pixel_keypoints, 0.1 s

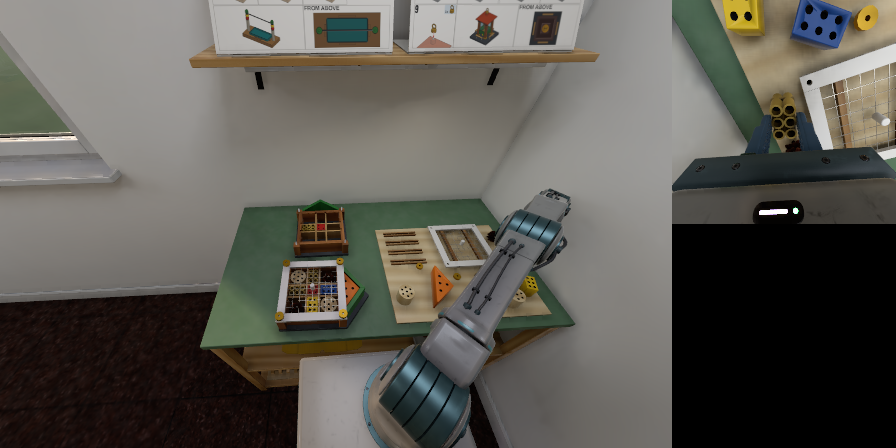R 662 88 880, 0 69 72, -98 -14 13, 32. Base. Camera 772, 0 -70 -72

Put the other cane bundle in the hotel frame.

R686492480674527483662525481 B500500500
